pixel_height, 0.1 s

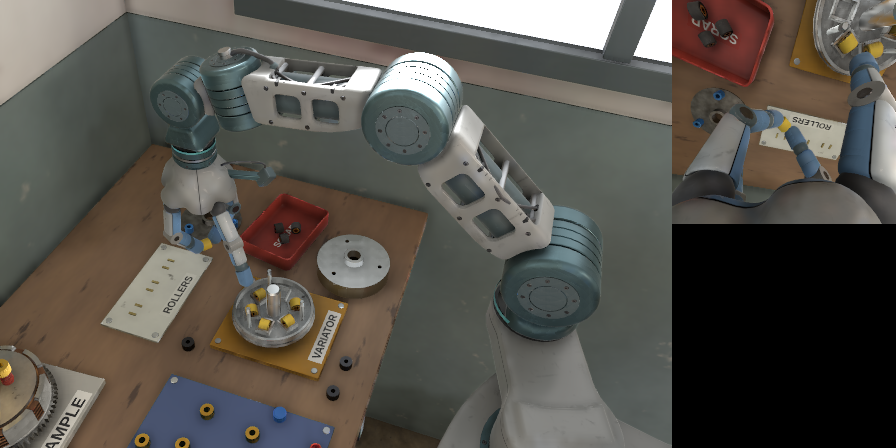R -166 686 676, -1 100 0, -75 0 -67, 11, tips 0 -15 157, 105 0 152, 0 15 157, -103 0 153. Camera 764, 4 69 72, 100 -5 0

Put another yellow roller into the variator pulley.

R230243094500535499489t500504498i498500501m500493496r501500501
